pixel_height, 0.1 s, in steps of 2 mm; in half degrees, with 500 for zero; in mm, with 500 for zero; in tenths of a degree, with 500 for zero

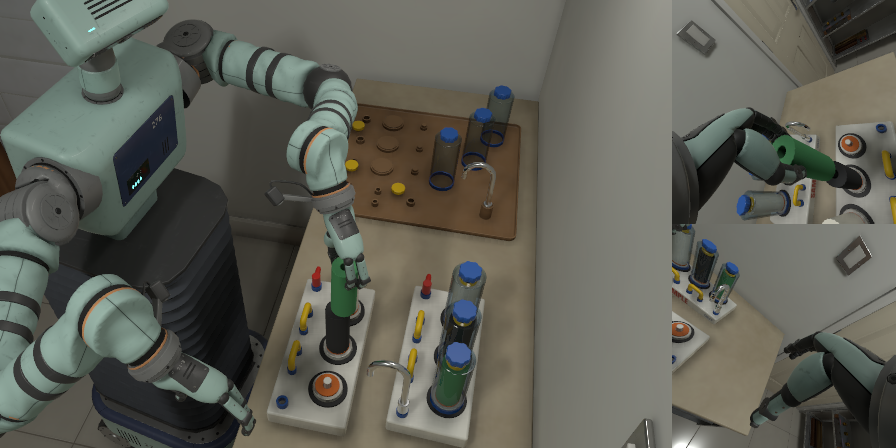R -159 779 385, 0 100 0, 92 0 -38, 81, tips 13 -10 103, 18 89 104, 3 90 105. L 11 806 624, 0 100 2, -52 -1 86, 36, tips 13 -12 104, 18 -59 106, 3 -61 105. Base. Camera 1906, 0 74 67, 100 0 0

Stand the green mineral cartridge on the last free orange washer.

R213408563500500500500 L331298549499518500485t501485498i499510498m500505499 B500500500
